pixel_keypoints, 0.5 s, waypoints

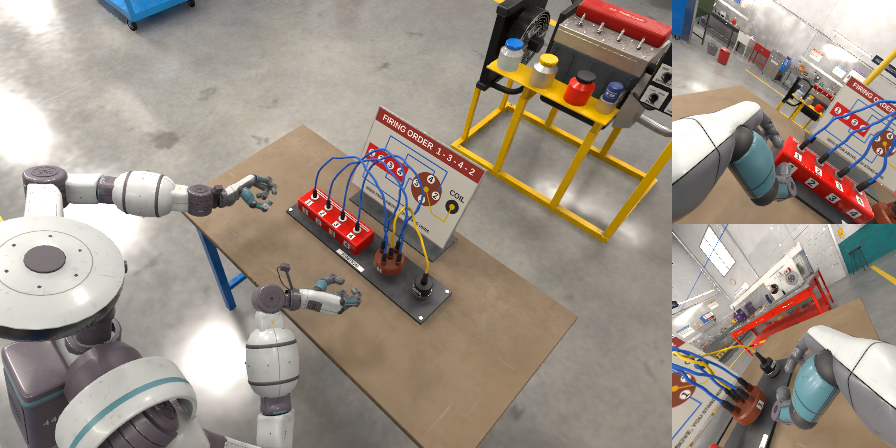R 39 183 1424, 60 -30 74, 76 51 -41, 15, tips 24 33 133, 26 83 135, 9 54 93. L -211 -86 1646, 88 41 24, -19 77 -60, 15, tips 24 -33 134, 26 -83 135, 9 -55 93. Base. Camera 1369, 0 -62 -79

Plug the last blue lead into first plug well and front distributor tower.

done
